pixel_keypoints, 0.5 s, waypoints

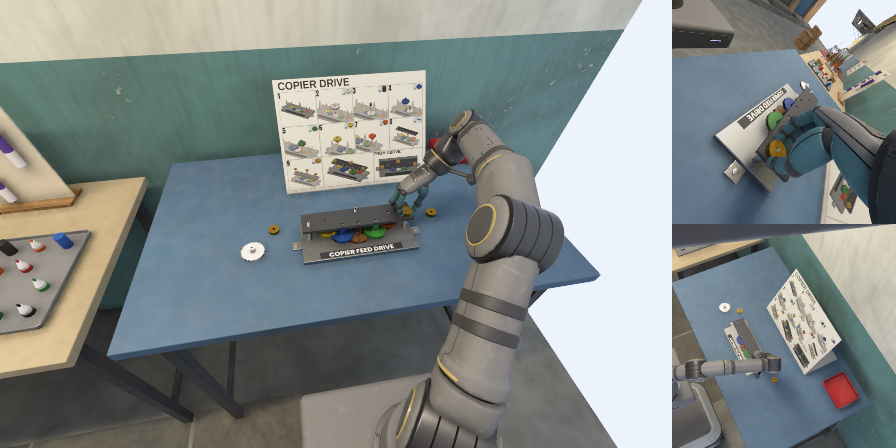R 171 -35 720, -1 68 73, -97 17 -17, 21, tips 12 22 104, 20 56 106, 5 55 105. Base. Head -9 47. Camera 573, 0 -69 -73

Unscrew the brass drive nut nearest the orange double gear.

R580416500580483483560472515t501494500i500507500m500506500 B500500500
